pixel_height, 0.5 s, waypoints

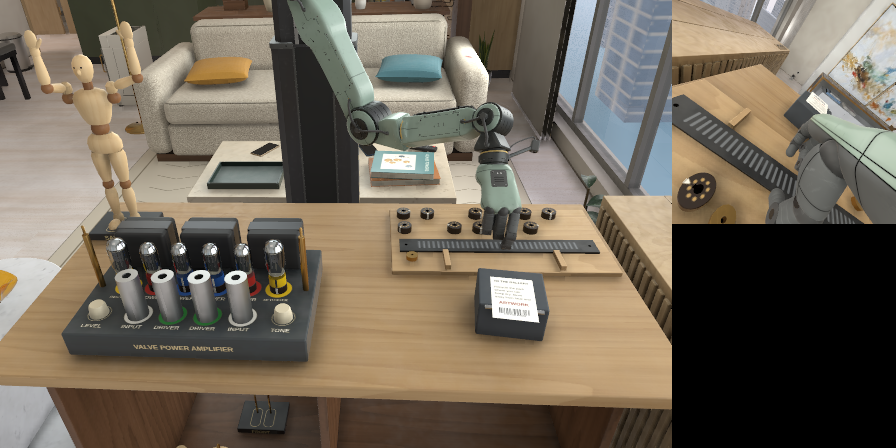R 343 666 974, 0 100 -2, -7 -2 -100, 35, tips 20 19 135, 20 94 137, 8 52 90, -13 48 80. Base. Camera 703, -2 53 85, 100 4 0

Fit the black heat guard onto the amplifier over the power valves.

R497247010500500500499t500500500i500500500m500500500r500501499 B500500500
